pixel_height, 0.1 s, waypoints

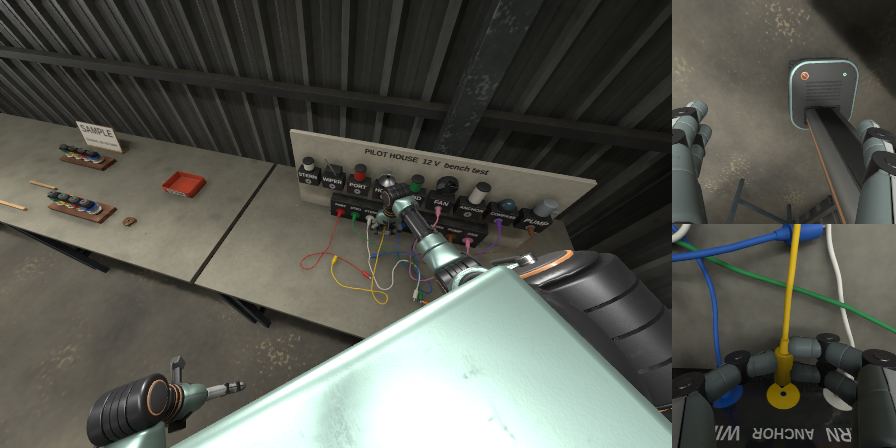R 193 745 510, 1 100 8, -98 0 19, 6, tips 0 -13 128, 12 10 130, -12 11 130. L -302 667 -19, 1 100 0, 93 -1 36, 126, tips 0 75 145, 12 -74 147, -12 -74 147. Base. Head -26 53. Camera 799, 0 80 60, 100 0 0

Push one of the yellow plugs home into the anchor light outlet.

R382232032501499500494t500522482i500480486m500480487 L206399131499500500500 B500500500 E502499
